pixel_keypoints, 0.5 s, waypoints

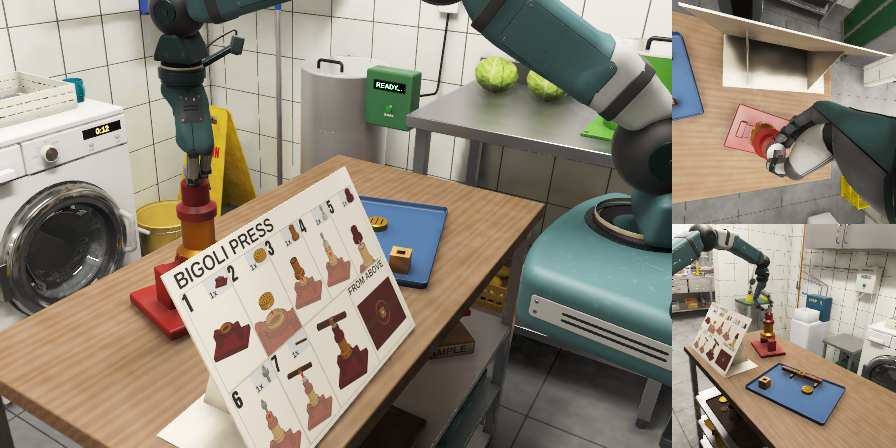R -219 -96 990, -22 45 86, 22 89 -41, 27, tips 15 25 124, 21 65 126, 4 68 125. Base. Camera 617, 3 -90 -44

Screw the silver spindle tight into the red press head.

R312330513361396497349418507t501519495i499487496m500493498 B500500500
